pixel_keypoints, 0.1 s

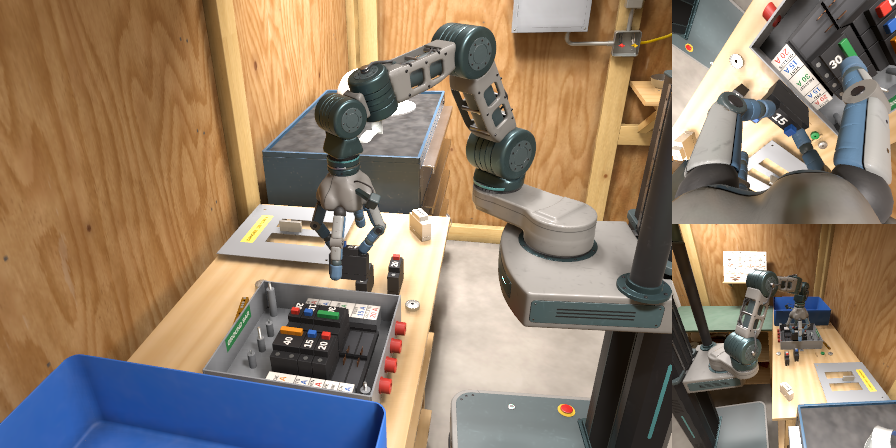R 26 41 1076, 7 88 48, -96 -7 27, 38, tips 0 -28 156, 98 0 155, 0 29 156, -98 0 156. Base. Camera 704, -6 -88 -47

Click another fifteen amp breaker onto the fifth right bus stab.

R512453472523537484501538466t500516492i499500500m500473486r500500499 B500500500
